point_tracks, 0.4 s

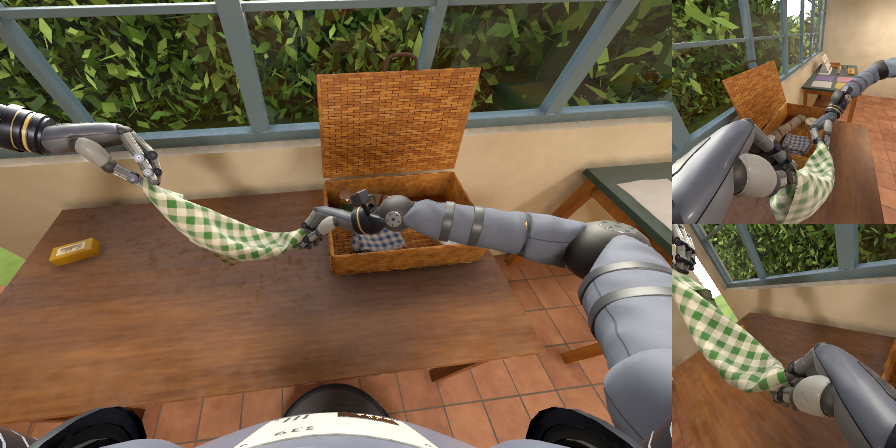R -76 44 586, -69 70 17, -51 -65 56, 0, tips 16 46 125, 23 56 127, 3 46 125, -12 47 122, -28 49 109. L -328 -77 446, 54 72 43, -68 68 -29, 0, tips 15 -40 126, 22 -53 126, 4 -53 127, -12 -47 122, -28 -49 109. Base. Head 0 52. Camera 765, 0 -62 -79
0: (338.4, 204.8, 0.566)
1: (304.0, 245.0, 0.581)
2: (300.2, 239.1, 0.592)
3: (0.016, 0.046, 0.125)
4: (0.023, 0.056, 0.127)
5: (0.003, 0.046, 0.125)
6: (-0.012, 0.047, 0.122)
7: (-0.028, 0.049, 0.109)
10: (80.3, 117.1, 0.394)
11: (141.8, 182.7, 0.443)
12: (152.0, 175.5, 0.449)
13: (0.015, -0.040, 0.126)
14: (0.022, -0.053, 0.126)
15: (0.004, -0.053, 0.127)
16: (-0.012, -0.047, 0.122)
17: (-0.028, -0.049, 0.109)
base: (0.000, 0.000, 0.000)
head: (0.001, 0.907)

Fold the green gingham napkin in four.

0: (336.4, 179.9, 0.502)
1: (306.1, 227.5, 0.541)
2: (302.4, 221.2, 0.552)
3: (0.017, 0.068, 0.116)
4: (0.020, 0.040, 0.121)
5: (0.004, 0.041, 0.122)
10: (78.3, 138.7, 0.419)
11: (139.5, 196.8, 0.467)
12: (148.8, 189.4, 0.473)
13: (0.017, -0.064, 0.116)
14: (0.020, -0.038, 0.120)
15: (0.005, -0.045, 0.123)
